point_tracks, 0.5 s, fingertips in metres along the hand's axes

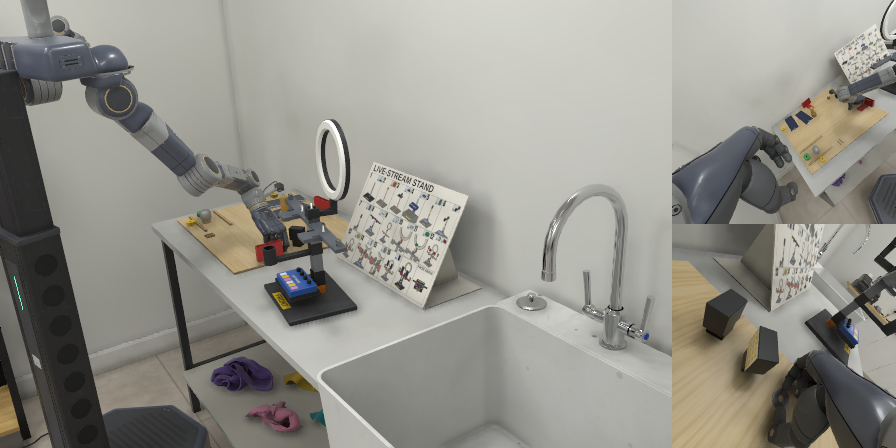R -177 85 2117, 8 93 36, 63 23 -74, 15, tips 16 21 107, 19 59 108, 6 44 68, -10 40 60, -21 40 55. L -730 -434 2226, 13 97 19, -94 19 -30, 27, tips 14 -26 124, 24 -68 125, 6 -68 126, -10 -40 66, -21 -39 59. Base. Camera 828, -8 -93 -36
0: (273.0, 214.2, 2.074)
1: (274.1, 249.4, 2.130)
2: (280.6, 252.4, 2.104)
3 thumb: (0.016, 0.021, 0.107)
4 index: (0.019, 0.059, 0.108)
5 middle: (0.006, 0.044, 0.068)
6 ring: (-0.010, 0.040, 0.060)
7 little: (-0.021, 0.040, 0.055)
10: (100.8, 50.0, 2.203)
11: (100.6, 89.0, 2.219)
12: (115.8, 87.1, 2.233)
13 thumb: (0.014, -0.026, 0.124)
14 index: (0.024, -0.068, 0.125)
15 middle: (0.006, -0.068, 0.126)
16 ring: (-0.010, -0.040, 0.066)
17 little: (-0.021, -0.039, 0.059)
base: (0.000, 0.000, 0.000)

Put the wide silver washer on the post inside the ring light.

0: (268.9, 198.9, 2.047)
1: (271.5, 235.6, 2.097)
2: (275.3, 237.2, 2.082)
3 thumb: (0.016, 0.023, 0.106)
4 index: (0.019, 0.054, 0.106)
5 middle: (0.006, 0.044, 0.064)
6 ring: (-0.010, 0.041, 0.058)
7 little: (-0.021, 0.041, 0.053)
10: (100.8, 50.0, 2.204)
11: (100.7, 89.0, 2.220)
12: (115.7, 87.1, 2.234)
13 thumb: (0.015, -0.025, 0.124)
16 ring: (-0.010, -0.040, 0.065)
